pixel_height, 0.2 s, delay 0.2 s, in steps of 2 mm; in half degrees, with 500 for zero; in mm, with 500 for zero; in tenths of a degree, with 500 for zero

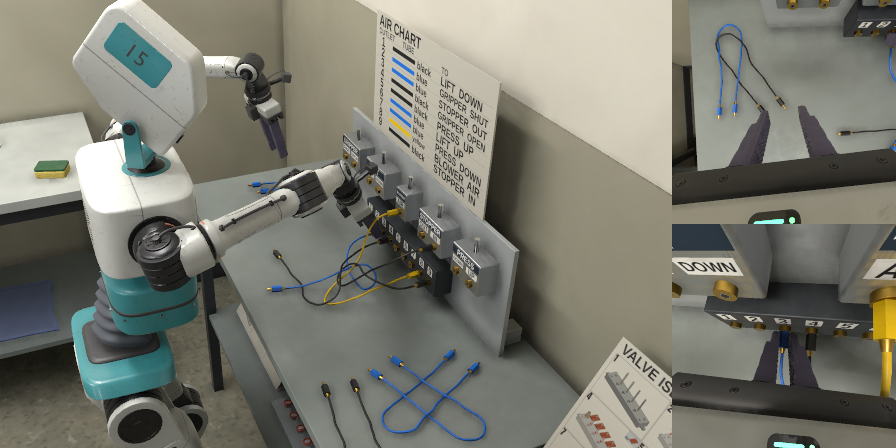R 113 1084 1734, 42 84 35, 37 19 -91, 14. L -155 931 1914, 24 96 14, 51 0 -86, 45. Base. Camera 2010, 0 52 85, 100 -1 0

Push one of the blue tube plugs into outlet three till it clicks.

R374229463500500500511 L277148540
